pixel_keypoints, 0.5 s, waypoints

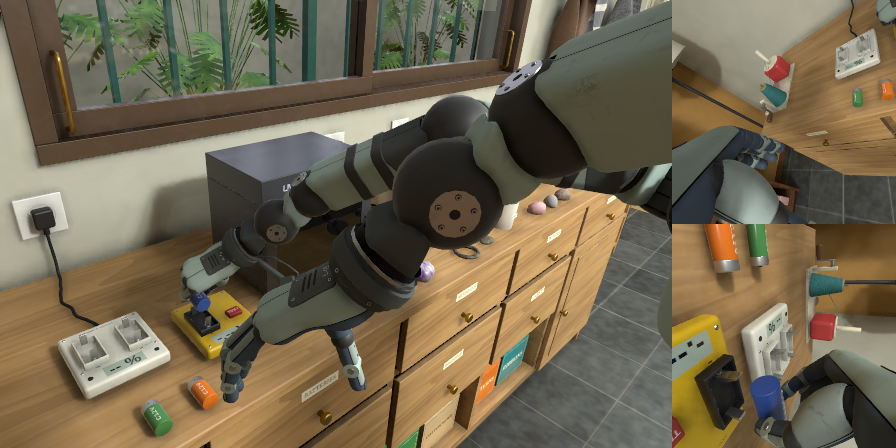R -234 117 788, -44 48 76, -75 27 -61, 10, tips 13 24 104, 13 55 105, 5 38 53, -9 36 47. L -32 127 393, -4 89 45, 100 5 -2, 81, tips 13 10 103, 18 -89 104, 3 -89 105, -11 -90 102. Camera 1405, 4 -89 -45

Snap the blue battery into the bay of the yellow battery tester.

R379565505368606500356613508t503529487i506470486m500500500r500500500 L462539500
